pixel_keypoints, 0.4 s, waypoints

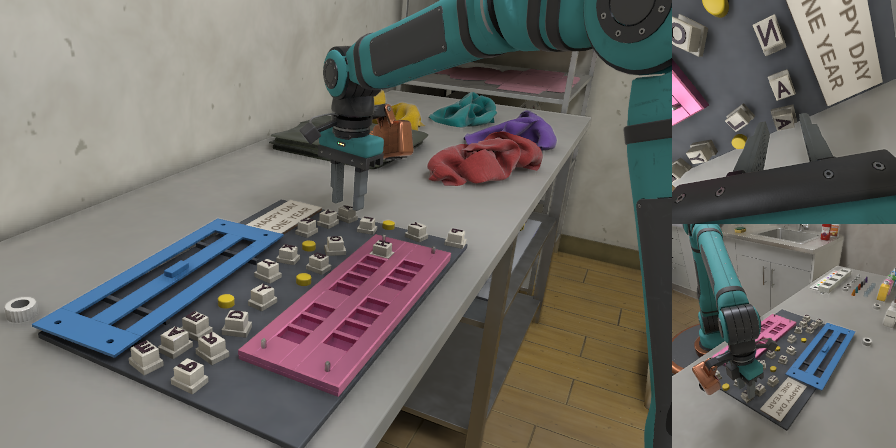R 21 -44 1079, -4 92 40, -74 -29 60, 39. Camera 437, 4 -92 -40

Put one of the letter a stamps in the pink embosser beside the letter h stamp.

R513378507
